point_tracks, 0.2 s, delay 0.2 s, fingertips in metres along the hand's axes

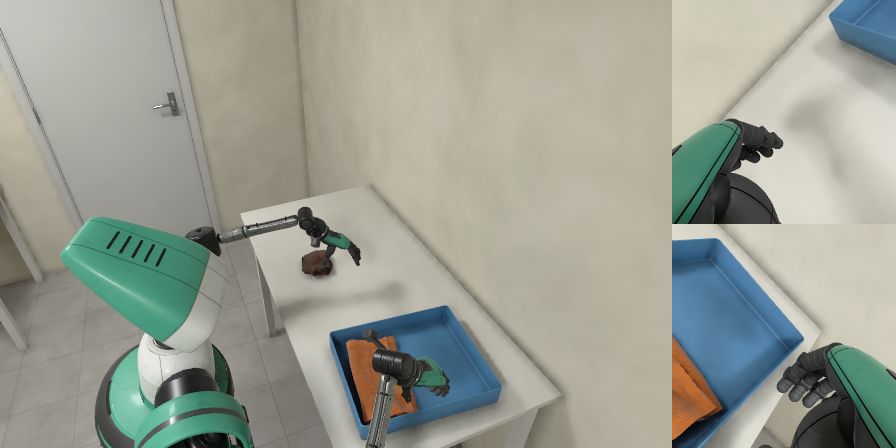R 197 396 1057, 3 82 57, 84 -33 43, 51, tips 15 14 124, 21 80 125, 4 79 125, -12 80 122, -28 82 109. L 16 138 1536, 4 82 57, -99 12 -10, 96, tips 15 12 123, 21 -106 124, 4 -106 126, -13 -107 121, -27 -101 104. Base. Camera 1123, -3 -82 -57
0: (422.6, 357.1, 0.988)
1: (406.9, 397.3, 1.041)
2: (429.4, 382.7, 1.072)
3 thumb: (0.015, 0.014, 0.124)
4 index: (0.021, 0.080, 0.125)
5 middle: (0.004, 0.079, 0.125)
6 ring: (-0.012, 0.080, 0.122)
7 little: (-0.028, 0.082, 0.109)
10: (338.5, 235.0, 1.467)
11: (322.9, 265.1, 1.530)
12: (356.2, 260.9, 1.542)
13 thumb: (0.015, 0.012, 0.123)
14 index: (0.021, -0.106, 0.124)
15 middle: (0.004, -0.106, 0.126)
16 ring: (-0.013, -0.107, 0.121)
17 little: (-0.027, -0.101, 0.104)
base: (0.000, 0.000, 0.000)

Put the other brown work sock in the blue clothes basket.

0: (421.2, 358.7, 0.977)
1: (405.7, 399.4, 1.030)
2: (428.8, 384.6, 1.060)
6 ring: (-0.012, 0.079, 0.122)
10: (320.6, 223.3, 1.551)
11: (306.8, 253.0, 1.610)
12: (338.0, 247.7, 1.628)
14 index: (0.021, -0.107, 0.124)
15 middle: (0.004, -0.107, 0.125)
17 little: (-0.028, -0.104, 0.102)
